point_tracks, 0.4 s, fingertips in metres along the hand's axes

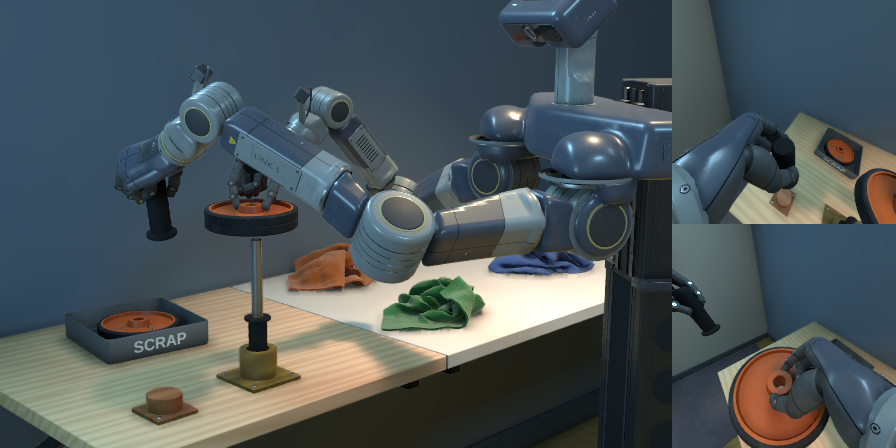R -149 -37 1770, -11 90 -42, -98 -4 18, 23, tips 15 20 124, 15 70 125, 6 45 63, -10 43 56, -22 42 51. L -277 -51 1546, 1 54 84, 100 0 -2, 25, tips 15 -24 124, 24 -61 125, 7 -65 125, -10 -43 56, -22 -42 50. Base. Camera 647, 0 -98 -20
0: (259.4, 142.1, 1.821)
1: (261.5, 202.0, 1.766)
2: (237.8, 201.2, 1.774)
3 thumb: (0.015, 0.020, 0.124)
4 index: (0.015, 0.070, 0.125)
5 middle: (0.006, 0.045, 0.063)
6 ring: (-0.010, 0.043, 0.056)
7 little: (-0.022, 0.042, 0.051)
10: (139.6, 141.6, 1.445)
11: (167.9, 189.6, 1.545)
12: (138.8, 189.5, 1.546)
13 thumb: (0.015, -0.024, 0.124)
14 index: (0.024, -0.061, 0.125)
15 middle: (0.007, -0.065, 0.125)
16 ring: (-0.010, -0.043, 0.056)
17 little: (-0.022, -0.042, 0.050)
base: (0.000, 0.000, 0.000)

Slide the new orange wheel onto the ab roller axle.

0: (263.7, 143.4, 1.832)
1: (263.1, 202.9, 1.779)
2: (247.6, 202.4, 1.784)
3 thumb: (0.017, 0.034, 0.122)
4 index: (0.017, 0.056, 0.122)
5 middle: (0.006, 0.044, 0.064)
7 little: (-0.021, 0.041, 0.051)
10: (139.5, 141.8, 1.444)
11: (163.0, 189.7, 1.545)
12: (143.5, 189.7, 1.546)
13 thumb: (0.016, -0.038, 0.121)
14 index: (0.023, -0.056, 0.124)
15 middle: (0.006, -0.056, 0.122)
